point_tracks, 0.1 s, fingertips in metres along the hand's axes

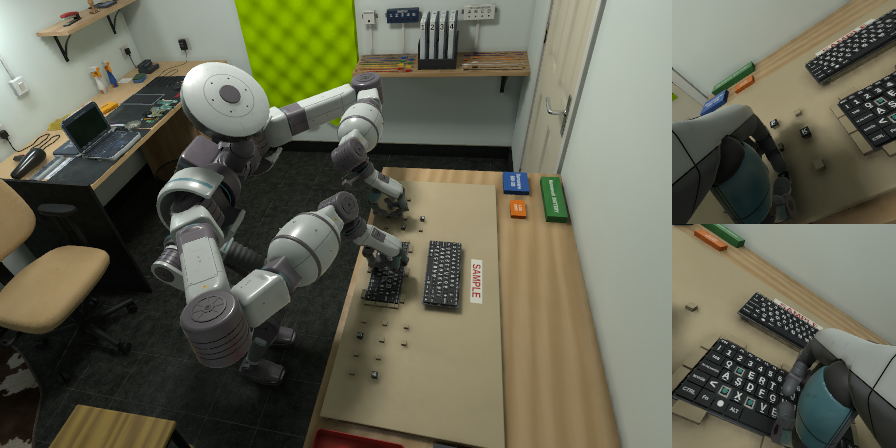R 146 131 1271, 12 75 65, 94 13 -32, 1, tips 24 42 134, 27 73 136, 9 55 79. L 175 -28 1451, 11 75 65, -98 -1 18, 0, tips 24 -43 133, 27 -72 136, 9 -55 93. Camera 964, -11 -75 -65
0: (383.8, 238.3, 1.193)
1: (382.0, 267.8, 1.274)
2: (389.2, 269.0, 1.268)
3 thumb: (0.024, 0.042, 0.134)
4 index: (0.027, 0.073, 0.136)
5 middle: (0.009, 0.055, 0.079)
10: (386.9, 185.1, 1.373)
11: (385.1, 214.5, 1.453)
12: (391.2, 214.5, 1.449)
13 thumb: (0.024, -0.043, 0.133)
14 index: (0.027, -0.072, 0.136)
15 middle: (0.009, -0.055, 0.093)

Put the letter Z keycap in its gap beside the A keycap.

0: (383.8, 237.9, 1.192)
1: (381.2, 267.2, 1.274)
2: (389.7, 268.7, 1.266)
3 thumb: (0.024, 0.040, 0.133)
4 index: (0.026, 0.076, 0.136)
5 middle: (0.009, 0.054, 0.086)
10: (386.9, 185.2, 1.373)
11: (385.1, 214.5, 1.453)
12: (391.2, 214.6, 1.449)
13 thumb: (0.025, -0.045, 0.132)
14 index: (0.028, -0.069, 0.134)
15 middle: (0.009, -0.054, 0.090)
